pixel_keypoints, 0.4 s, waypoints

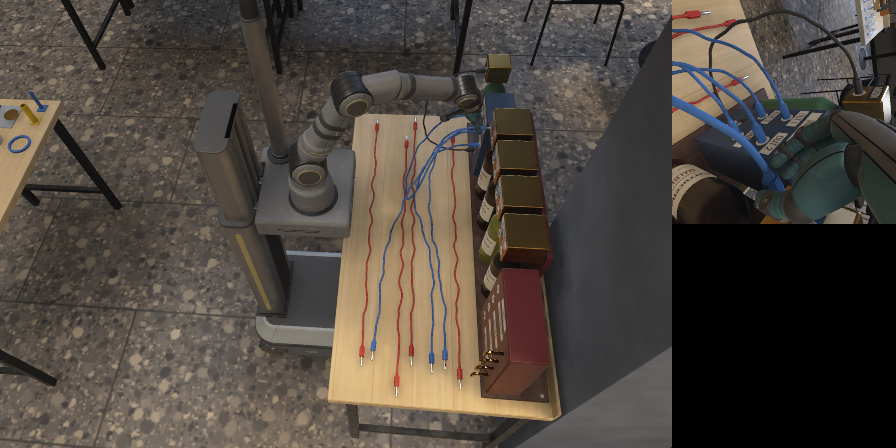R 418 -288 1522, 47 67 58, 10 -69 72, 22, tips 13 22 104, 18 57 105, 3 56 105. Base. Camera 1476, -5 -52 -85

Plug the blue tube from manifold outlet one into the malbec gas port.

R605321523636359504635349500t500500500i500500500m500499500 B500500500
